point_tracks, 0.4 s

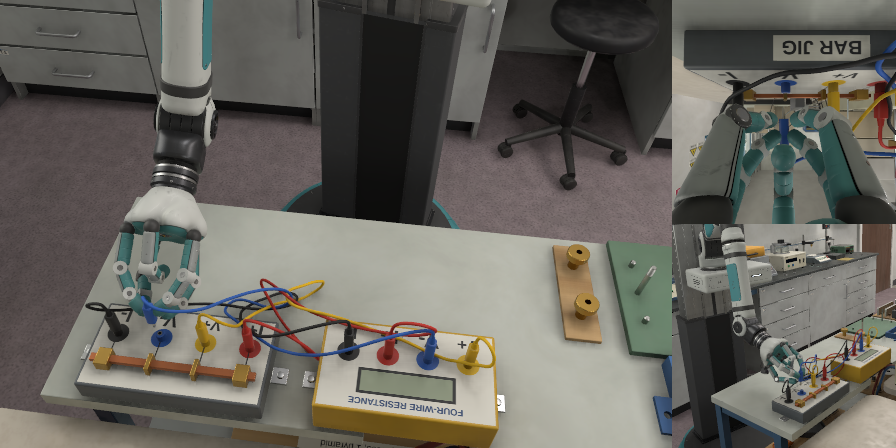R -233 101 759, -12 96 -25, 54 -15 -83, 23, tips 0 -26 146, 25 -8 147, 9 7 146, 12 -17 93, -9 -6 145. Base. Camera 739, 1 -66 -75
0: (167.6, 212.1, 0.789)
1: (144.9, 304.1, 0.777)
2: (154.7, 302.8, 0.741)
3: (0.000, -0.026, 0.146)
4: (0.025, -0.008, 0.147)
5: (0.009, 0.007, 0.146)
6: (0.012, -0.017, 0.093)
7: (-0.009, -0.006, 0.145)
base: (0.000, 0.000, 0.000)

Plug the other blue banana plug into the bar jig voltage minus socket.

0: (169.3, 214.3, 0.792)
1: (147.1, 305.9, 0.779)
2: (156.1, 304.9, 0.746)
4: (0.025, -0.009, 0.147)
5: (-0.005, -0.004, 0.135)
7: (0.006, 0.004, 0.134)
